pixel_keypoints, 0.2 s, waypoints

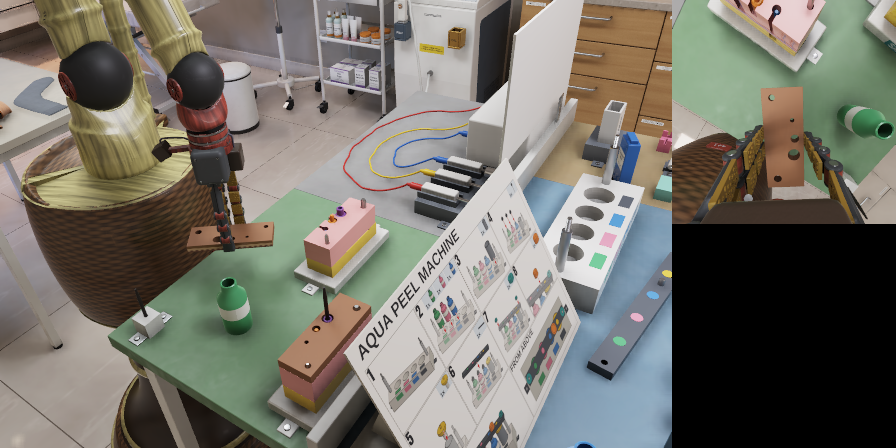R -188 10 996, 7 80 60, 4 59 -80, 55. Base. Camera 1569, -7 -80 -60

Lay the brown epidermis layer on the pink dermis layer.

R394408493414480488399512499 B500500500
